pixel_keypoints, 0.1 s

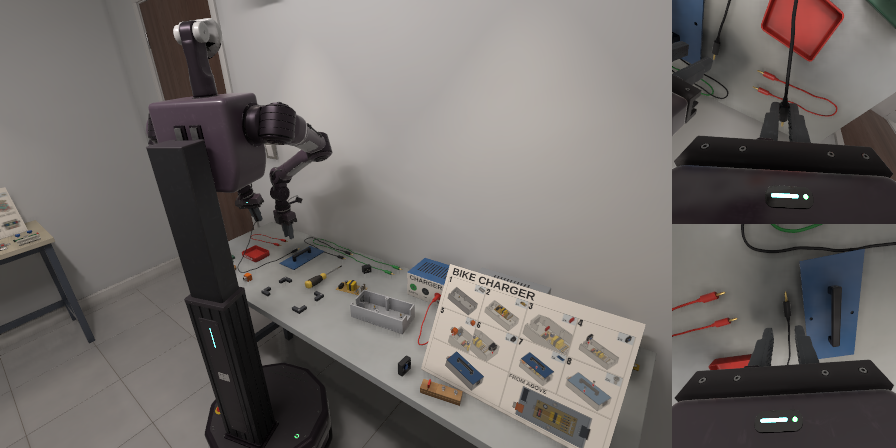R -215 51 1685, 13 89 44, 69 24 -69, 28. L -363 -27 1727, 27 78 56, -93 7 36, 12. Base. Camera 1586, -9 -91 -41

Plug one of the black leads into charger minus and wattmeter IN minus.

R448481501450514501456518501 L412458500420490498424489501 B500500500
